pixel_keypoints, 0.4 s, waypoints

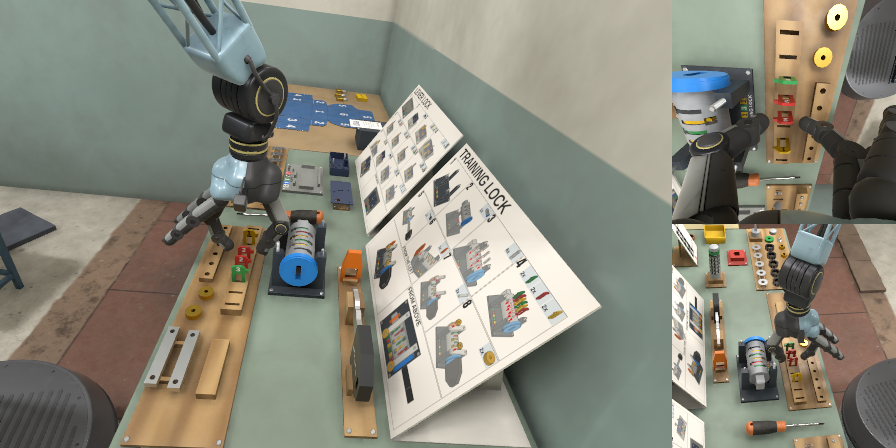R -168 34 695, -16 83 54, -99 -12 -11, 40, tips 0 -32 176, 30 125 157, 0 31 178, -30 125 157. Camera 487, 12 -83 -54

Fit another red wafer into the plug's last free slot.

R411449510422535508396531510t500505500i500500500m500492500r500500500
